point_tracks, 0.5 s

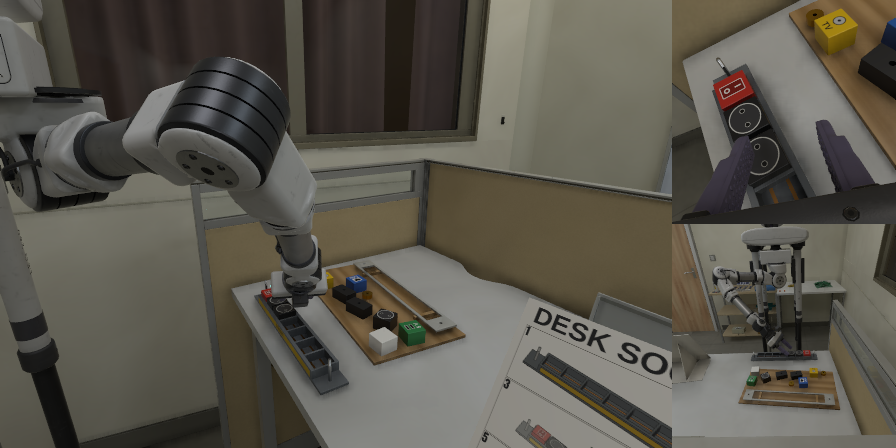R -91 163 844, -15 41 90, 98 -5 18, 54. Base. Camera 480, -1 -96 -29
0: (298.4, 279.8, 0.736)
1: (279.3, 295.1, 0.837)
2: (311.5, 292.5, 0.851)
base: (0.000, 0.000, 0.000)

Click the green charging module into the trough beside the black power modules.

0: (299.3, 281.4, 0.730)
1: (295.9, 293.4, 0.846)
2: (327.2, 296.8, 0.832)
